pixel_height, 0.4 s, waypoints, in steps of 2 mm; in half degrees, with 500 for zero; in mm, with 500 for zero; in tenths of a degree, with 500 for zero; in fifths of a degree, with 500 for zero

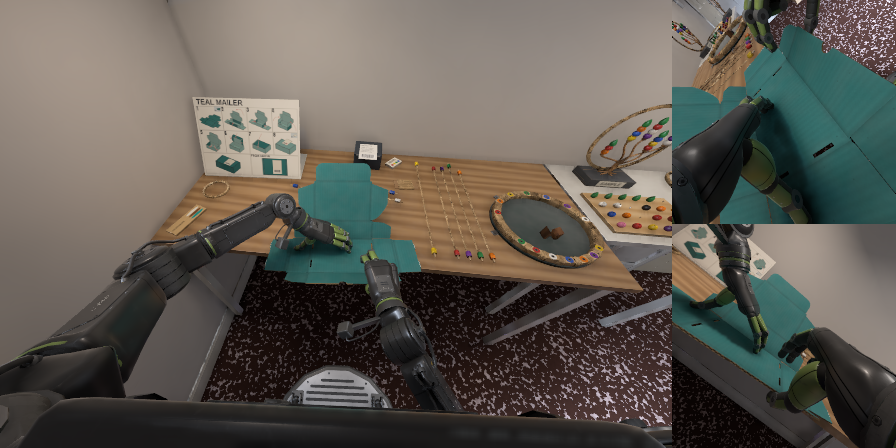R 87 555 293, -6 83 55, -8 -55 83, 52, tips 15 12 125, 24 79 125, 6 79 125, -10 40 63, -22 39 57. L -42 616 400, 0 100 2, -100 0 4, 96, tips 15 36 106, 20 -131 106, 4 -133 106, -12 -131 104, -31 -125 83. Base. Head 2 50. Camera 1417, 0 77 64, 100 0 0

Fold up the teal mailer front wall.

R367253439490516500485t501513499i499496500m500496500r500500496l501500497 L321253395499500506500t501499500i501503502m498507505r500500500l500500500 B500500500
